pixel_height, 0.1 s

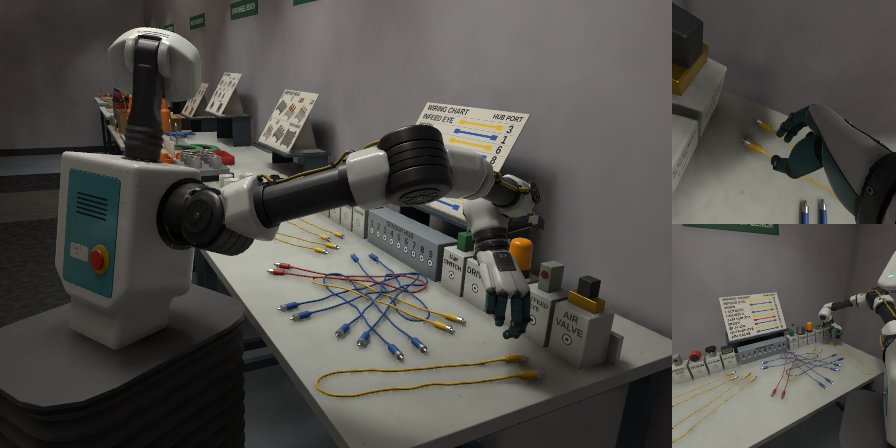R 325 444 849, -1 100 0, 18 0 -98, 29, tips 15 24 125, 24 68 126, 6 68 125, -10 40 66, -22 39 60. Base. Camera 522, 1 29 96, 100 -3 0

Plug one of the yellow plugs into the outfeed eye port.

R505325078500500500495t500504500i500498500m501498500r500500500l500501501 B500500500
